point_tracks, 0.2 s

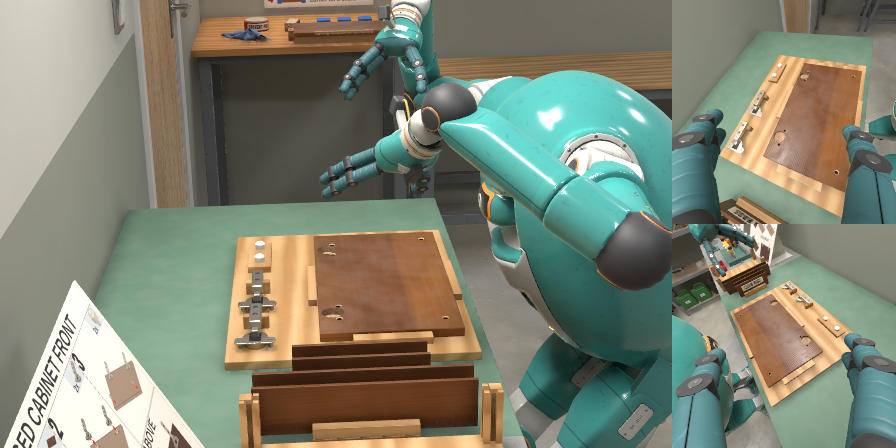R 87 -245 2018, -27 84 -48, -88 -1 47, 126, tips 0 -75 146, 12 74 147, -12 74 147. L 57 -55 1642, -38 39 84, 91 2 41, 126, tips 0 75 145, 12 -74 147, -12 -74 147. Base. Camera 1585, -3 -93 -36
0: (399.0, 36.3, 2.076)
1: (420.4, 85.0, 1.984)
2: (347.1, 88.5, 2.052)
3: (0.000, -0.075, 0.146)
4: (0.012, 0.074, 0.147)
5: (-0.012, 0.074, 0.147)
10: (409.4, 148.9, 1.542)
11: (417.7, 186.8, 1.672)
12: (328.0, 183.7, 1.613)
13: (0.000, 0.075, 0.145)
14: (0.012, -0.074, 0.147)
15: (-0.012, -0.074, 0.147)
base: (0.000, 0.000, 0.000)

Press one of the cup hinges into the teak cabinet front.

0: (399.0, 36.5, 2.076)
1: (420.4, 85.2, 1.984)
2: (347.1, 88.7, 2.053)
10: (396.8, 156.3, 1.547)
11: (409.9, 193.7, 1.676)
12: (318.7, 192.1, 1.622)
